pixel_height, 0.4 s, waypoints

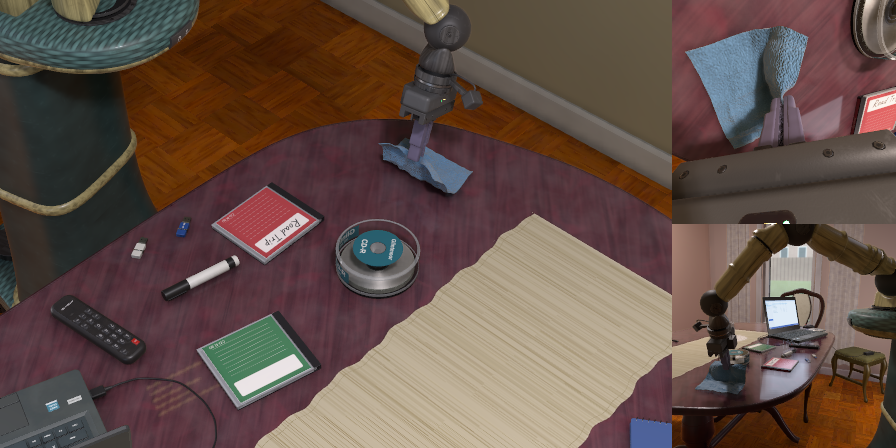R 137 1262 1440, -19 94 -29, -52 -35 -78, 2. Camera 1328, 0 71 71, 100 0 0

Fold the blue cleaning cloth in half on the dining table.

R430142050476500516499
